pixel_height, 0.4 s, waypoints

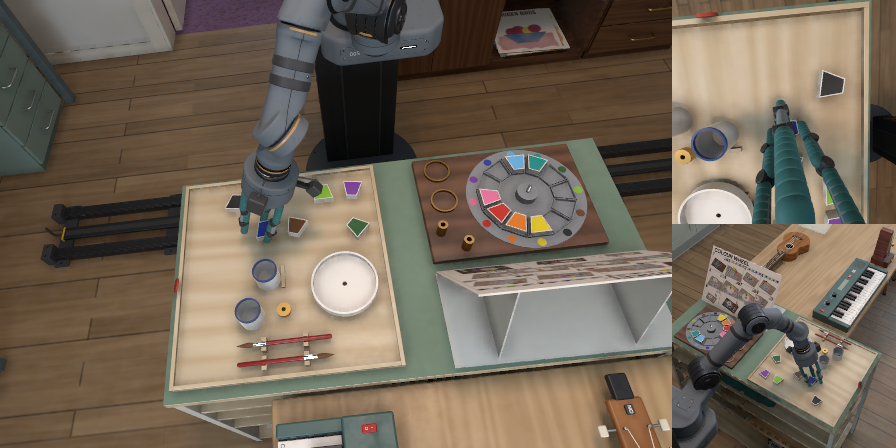R -223 845 483, -32 95 -7, -66 -16 74, 44. Base. Camera 880, -6 87 50, 100 7 0

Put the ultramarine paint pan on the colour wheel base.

R269217064507480497490
